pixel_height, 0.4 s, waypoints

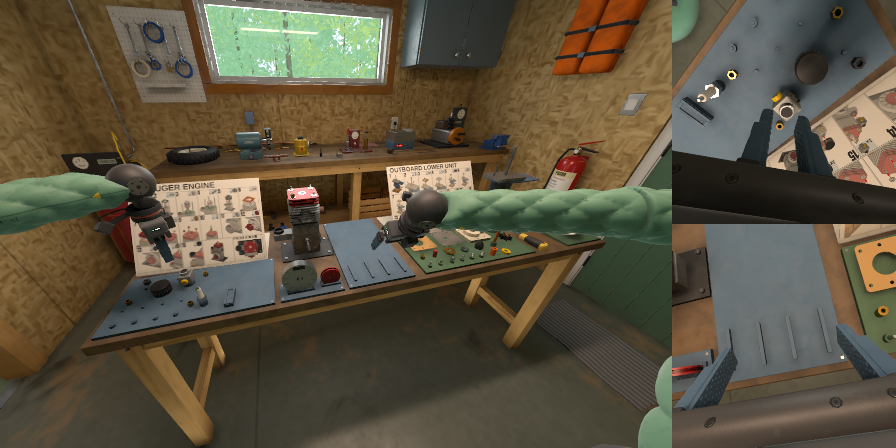R 172 393 563, -14 82 56, 97 0 25, 106. L -470 388 496, 0 100 0, -73 0 68, 24. Base. Camera 519, 0 50 86, 100 0 0

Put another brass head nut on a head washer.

R391242126 L133280072500450500500 B500500500
